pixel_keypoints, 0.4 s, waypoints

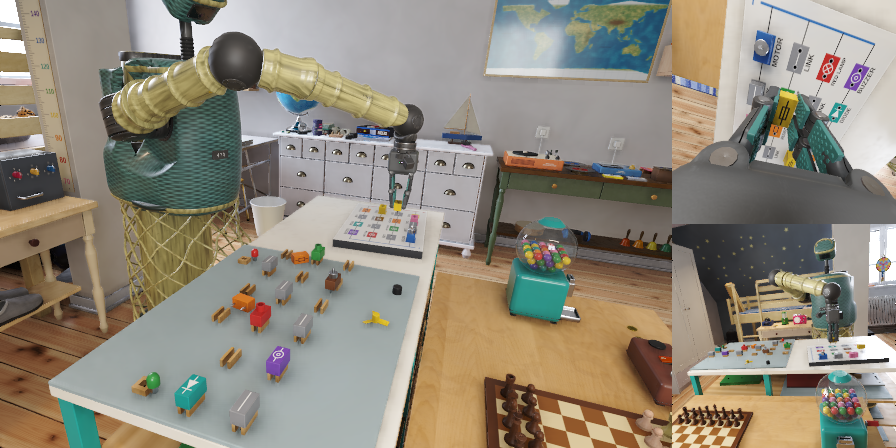R 186 -69 1159, -5 94 34, -96 -13 23, 22. Base. Camera 441, 5 -94 -34

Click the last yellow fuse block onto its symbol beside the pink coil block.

R583401614581455613575454608 B500500500
